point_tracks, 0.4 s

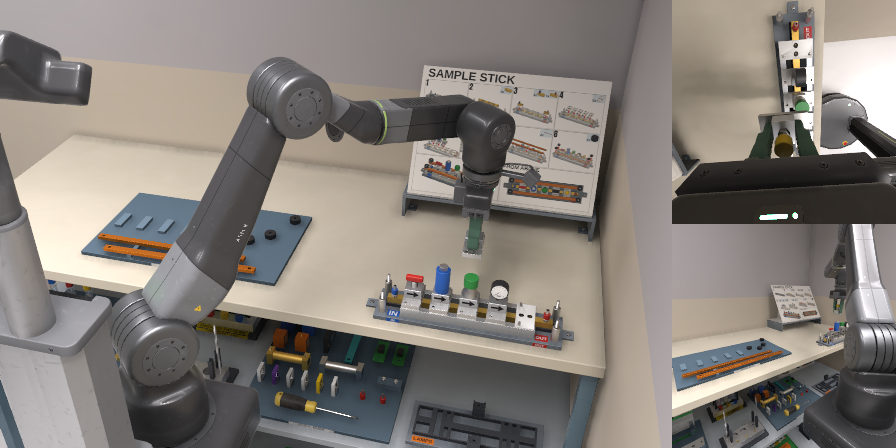R 261 24 1365, 1 84 54, -27 53 -81, 29. Base. Camera 933, -1 -84 -54
0: (480.0, 180.4, 1.300)
1: (474.9, 229.0, 1.385)
2: (471.9, 243.1, 1.345)
base: (0.000, 0.000, 0.000)

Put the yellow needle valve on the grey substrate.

0: (534.7, 207.6, 1.265)
1: (526.3, 257.4, 1.345)
2: (525.1, 269.3, 1.314)
